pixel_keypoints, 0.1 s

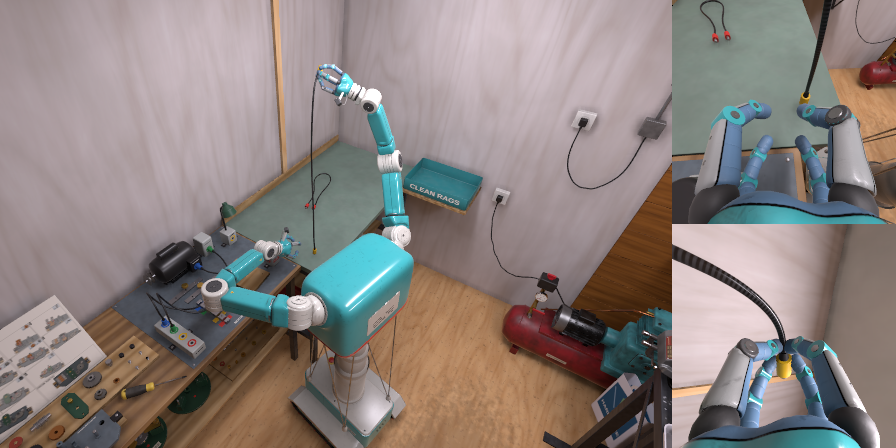R -59 -552 1408, -89 -44 -13, 46 -86 -23, 14, tips 0 -10 122, 9 0 122, 0 17 123, -18 0 124. L -193 103 1784, 49 -2 87, 81 -36 -46, 42, tips 0 28 123, 28 0 123, 0 -28 123, -28 0 123. Base. Camera 2226, 4 -76 -65

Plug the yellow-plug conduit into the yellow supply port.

R514299508484280507486272509t500524484i471500475m500464474r537500474 L442535500t500500500i500500500m500500500r500500500
